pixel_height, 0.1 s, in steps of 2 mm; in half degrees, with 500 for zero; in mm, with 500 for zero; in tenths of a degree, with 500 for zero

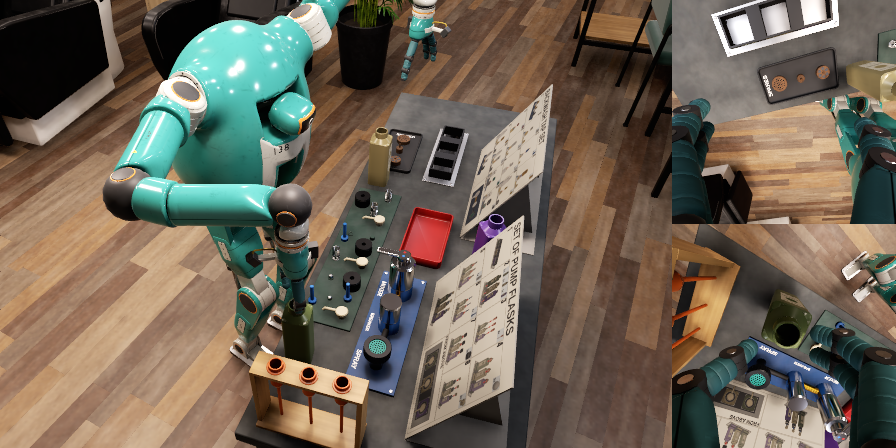R -77 851 706, -2 100 3, -25 -3 97, 47, tips 0 -33 146, 12 31 147, -12 32 147. L 236 780 1495, 0 100 0, -58 0 -81, 126, tips 0 75 145, 12 -74 147, -12 -74 147. Base. Camera 1866, 0 69 73, 100 0 0

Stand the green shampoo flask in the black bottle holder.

R295296503500500500501t500500500i500500500m500500500 L417064543500500500500
